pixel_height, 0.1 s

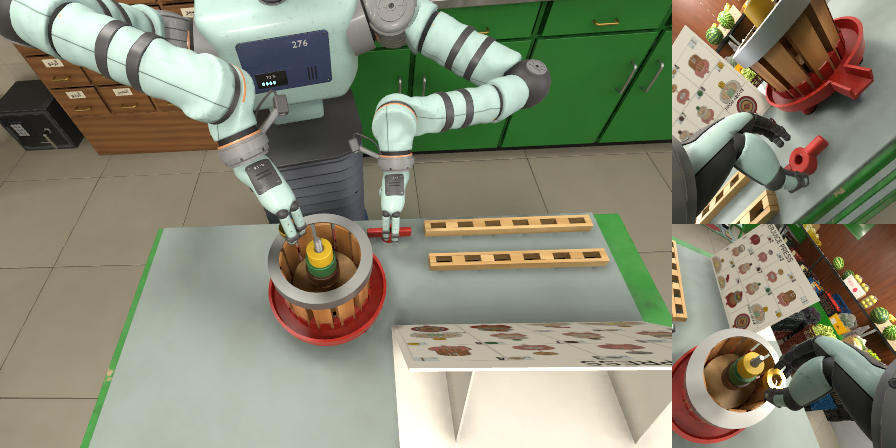R -108 450 336, 0 100 1, 51 1 -86, 24, tips 13 20 104, 20 57 105, 5 56 105. L 53 629 462, 0 100 0, 2 0 100, 48, tips 13 -9 105, 21 -69 106, 6 -70 106. Base. Camera 686, -7 80 60, 100 8 0

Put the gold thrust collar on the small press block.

R310225242499504500486t501514497i499493498m500495498 L388223057500500500501t500500500i500500500m500500500 B500500500
